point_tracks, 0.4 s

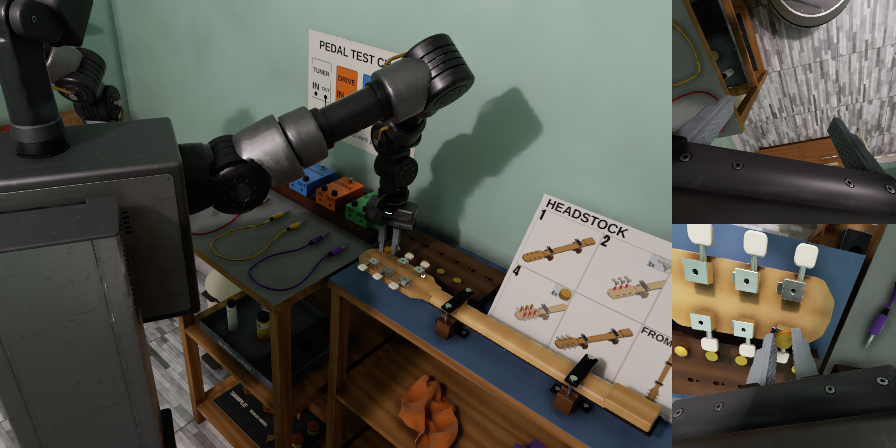R 124 54 1312, -3 85 53, -93 -21 29, 18. L -497 -75 1254, -3 85 53, -94 15 -30, 110. Base. Camera 829, 3 -85 -53
0: (391.6, 201.8, 1.249)
1: (395.3, 247.9, 1.306)
2: (379.7, 244.3, 1.318)
10: (104.6, 140.4, 1.191)
11: (83.4, 193.6, 1.235)
12: (144.6, 186.0, 1.274)
base: (0.000, 0.000, 0.000)

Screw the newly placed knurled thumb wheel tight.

0: (391.5, 202.1, 1.248)
1: (397.3, 248.5, 1.305)
2: (377.2, 243.7, 1.319)
10: (104.5, 140.4, 1.191)
11: (83.4, 193.6, 1.235)
12: (144.6, 186.0, 1.274)
